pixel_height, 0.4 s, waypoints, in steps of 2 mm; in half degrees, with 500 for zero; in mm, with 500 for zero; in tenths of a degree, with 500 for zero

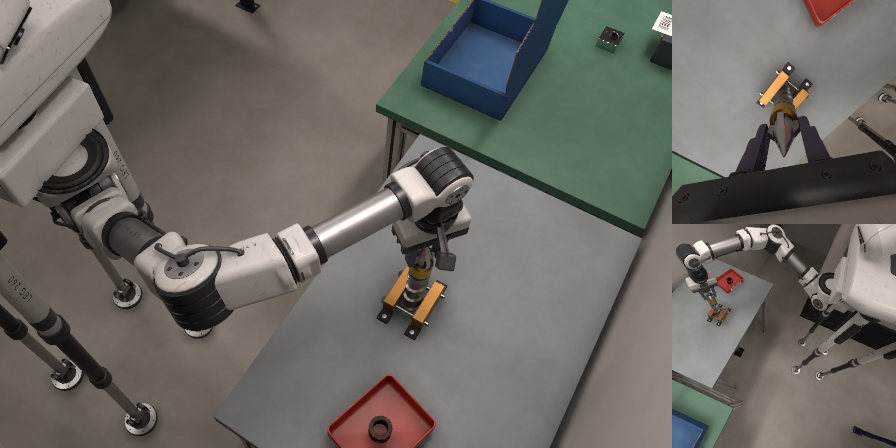R 144 921 509, 0 100 1, -94 0 -34, 38. Base. Camera 1932, 0 85 53, 100 0 0

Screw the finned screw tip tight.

R423254505499592501490 B500500500
